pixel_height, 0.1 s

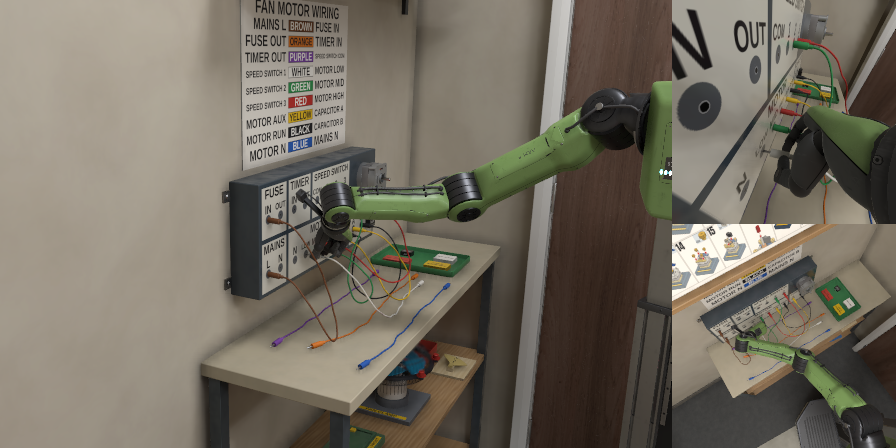R -31 496 1553, -40 89 20, 47 2 88, 1, tips 18 35 106, 19 56 108, 7 45 64, -10 43 56. Base. Camera 647, 1 25 97, 100 -2 0

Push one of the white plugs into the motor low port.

R315258151499500502499t501504498i501496498m500500500r500500500 B500500500
